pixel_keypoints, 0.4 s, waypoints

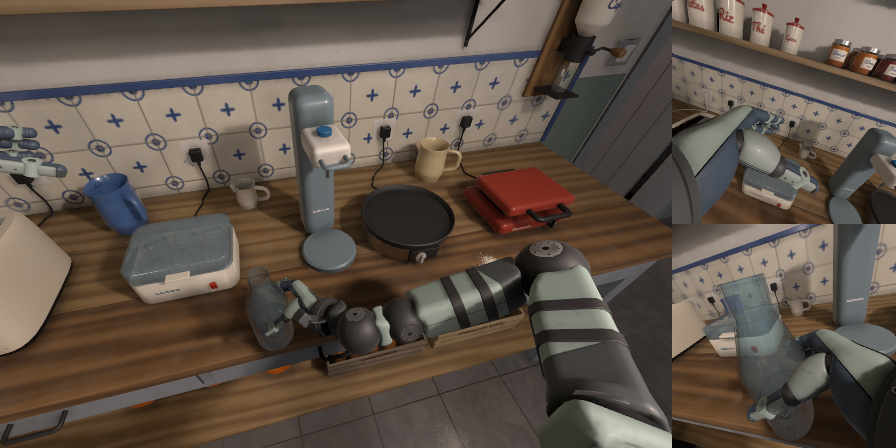R -131 162 582, -88 39 28, -8 -70 71, 81, tips 13 -14 102, 17 86 105, 4 80 105, -10 83 102. L -317 -76 316, 58 -16 80, 76 47 -45, 81, tips 13 10 103, 18 -89 104, 3 -89 105, -11 -90 102. Camera 629, 0 -72 -69

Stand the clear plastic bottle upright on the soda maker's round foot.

R485591500430655505435591495t500511503i500496501m500496500r500495500 L079384500219419500191369500
